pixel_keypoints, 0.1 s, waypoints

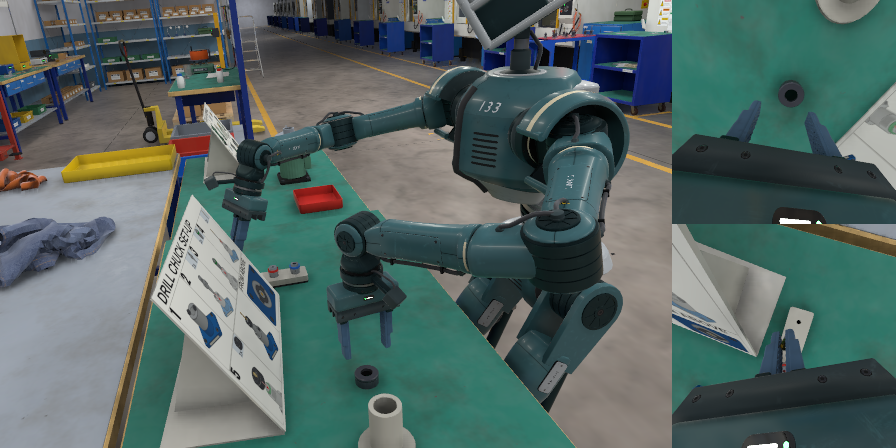R -225 48 1181, -22 96 16, -65 -27 71, 7. L 52 207 896, 8 92 39, -93 20 -29, 63. Base. Camera 1406, -7 -92 -39

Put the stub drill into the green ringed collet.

R422445490414525492410522488 L525587501507688501551669500 B500500500
